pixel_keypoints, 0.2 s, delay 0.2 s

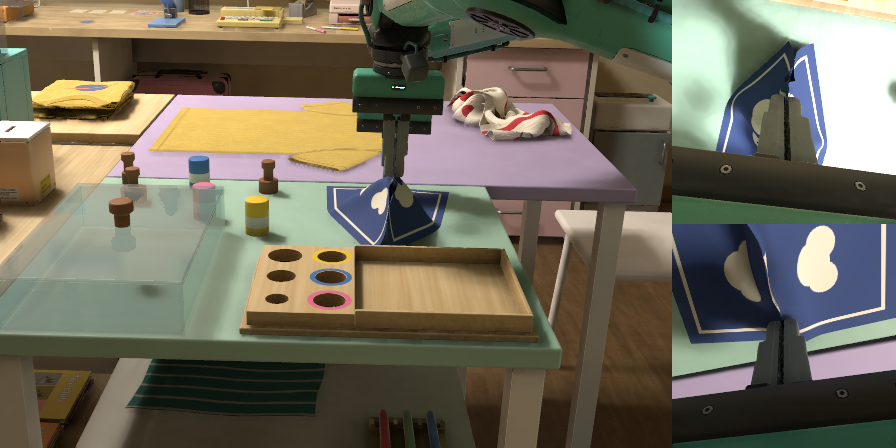R 85 -75 1339, -3 93 36, -100 -5 5, 2. L 75 -74 1110, -2 94 35, -100 -4 4, 2. Base. Camera 424, 2 -94 -35

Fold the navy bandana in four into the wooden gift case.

R530237469535357470518356470 L531243477517386478538388478 B500500500
